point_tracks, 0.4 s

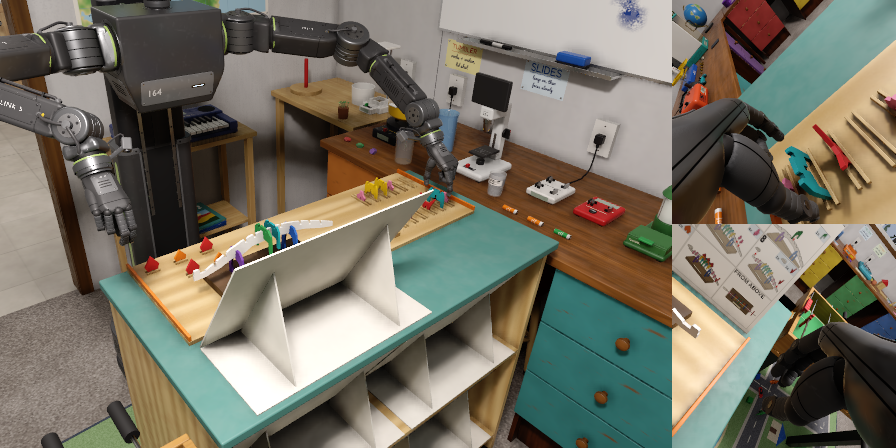R -388 19 1000, -4 86 51, 64 41 -64, 19, tips 13 24 105, 20 55 105, 5 55 105, -9 34 55, -19 34 49. L 272 -98 1464, -4 86 52, -64 -42 64, 45, tips 12 1 105, 12 -77 105, 5 -36 62, -8 -34 56, -18 -33 50. Base. Camera 721, 4 -86 -51
0: (110.7, 174.1, 0.938)
1: (117.6, 229.1, 1.012)
2: (126.0, 238.2, 0.987)
3: (0.013, 0.024, 0.105)
4: (0.020, 0.055, 0.105)
5: (0.005, 0.055, 0.105)
6: (-0.009, 0.034, 0.055)
7: (-0.019, 0.034, 0.049)
10: (443.4, 144.6, 1.402)
11: (427.8, 181.9, 1.485)
12: (446.4, 191.1, 1.443)
13: (0.012, 0.001, 0.105)
14: (0.012, -0.077, 0.105)
15: (0.005, -0.036, 0.062)
16: (-0.008, -0.034, 0.056)
17: (-0.018, -0.033, 0.050)
base: (0.000, 0.000, 0.000)

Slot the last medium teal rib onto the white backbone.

0: (110.8, 174.2, 0.938)
1: (117.6, 229.1, 1.012)
2: (126.1, 238.3, 0.987)
7: (-0.018, 0.034, 0.049)
10: (442.5, 151.0, 1.410)
11: (428.9, 188.5, 1.489)
12: (443.8, 196.1, 1.455)
13: (0.012, -0.007, 0.105)
14: (0.012, -0.069, 0.105)
15: (0.005, -0.037, 0.061)
